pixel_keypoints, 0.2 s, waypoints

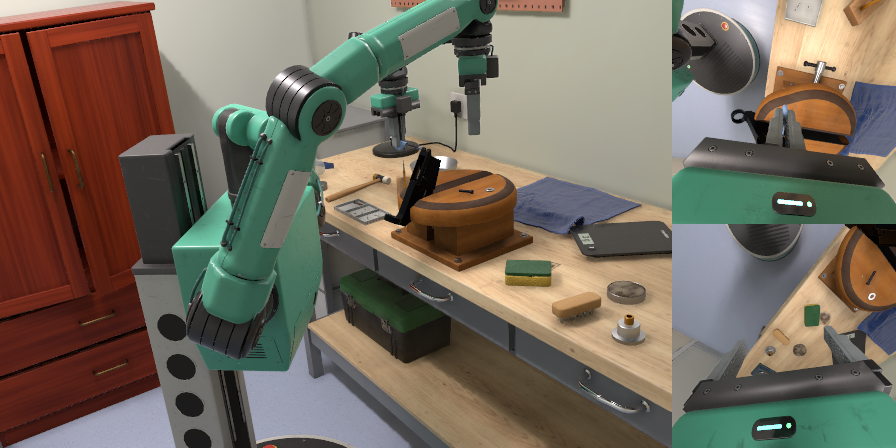R 255 -192 1272, 11 92 37, 19 -39 90, 110. L 152 -200 1669, 12 92 37, 84 -29 45, 5. Camera 1536, -11 -92 -38

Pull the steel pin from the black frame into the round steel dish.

R634246498636358498637332498 L553301506560373505554375508
